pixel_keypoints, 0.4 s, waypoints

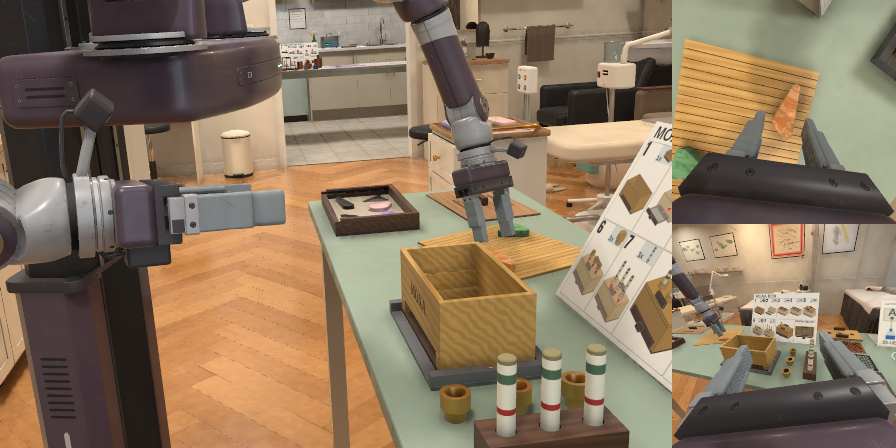R -74 -19 643, 93 -8 37, 38 10 -92, 94. L 281 15 1268, 21 98 -2, -87 18 -47, 52. Base. Camera 430, -5 -96 -27

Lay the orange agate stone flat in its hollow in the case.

R280483500 L641437506640541505671529505 B500500500
